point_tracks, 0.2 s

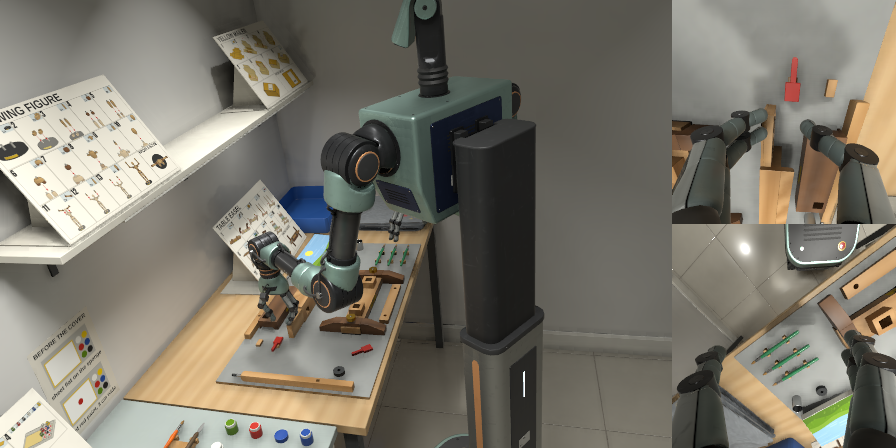R 245 14 1844, 15 89 42, -77 37 -51, 126, tips 0 -75 146, 12 74 147, -12 74 147. L -162 273 1617, 15 90 41, -95 1 33, 36, tips 0 27 145, 12 -26 147, -12 -26 147. Base. Camera 992, -15 -89 -42
0: (404.9, 194.2, 1.793)
1: (423.5, 219.1, 1.882)
2: (392.6, 235.5, 1.807)
3: (0.000, -0.075, 0.146)
4: (0.012, 0.074, 0.147)
5: (-0.012, 0.074, 0.147)
10: (271.7, 281.2, 1.567)
11: (271.3, 315.8, 1.626)
12: (288.6, 316.6, 1.608)
13: (0.000, 0.027, 0.145)
14: (0.012, -0.026, 0.147)
15: (-0.012, -0.026, 0.147)
base: (0.000, 0.000, 0.000)

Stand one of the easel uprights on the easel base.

0: (405.0, 194.2, 1.793)
1: (423.6, 219.1, 1.881)
2: (392.7, 235.5, 1.806)
10: (260.7, 280.1, 1.579)
11: (260.6, 314.4, 1.638)
12: (277.7, 315.3, 1.620)
